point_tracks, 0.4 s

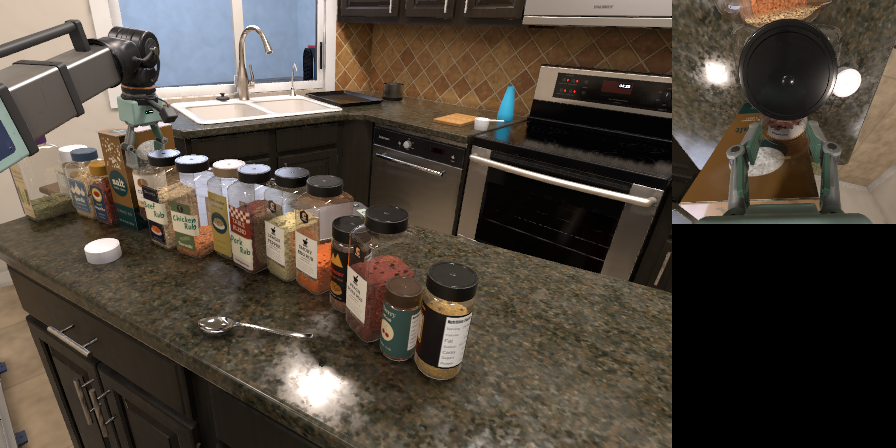R -416 -143 909, -12 87 48, -53 36 -77, 56. Camera 456, 3 -90 -44
0: (139.5, 102.9, 0.851)
1: (160.5, 153.9, 0.938)
2: (129.8, 162.2, 0.880)

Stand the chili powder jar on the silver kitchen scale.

0: (165.4, 98.6, 0.898)
1: (182.4, 147.7, 0.984)
2: (156.3, 154.7, 0.929)
